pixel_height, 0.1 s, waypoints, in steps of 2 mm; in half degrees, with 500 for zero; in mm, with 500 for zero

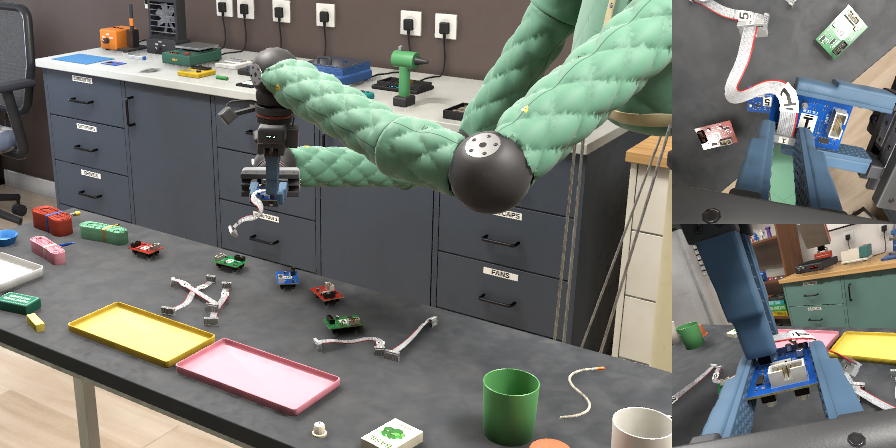R -130 560 1715, -1 0 -100, -100 0 1, 39. L -118 534 1702, -5 100 -1, 3 1 100, 16. Camera 1521, 0 34 94, 100 0 0

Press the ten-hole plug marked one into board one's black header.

R266198479501500500490 L272185494500500500510
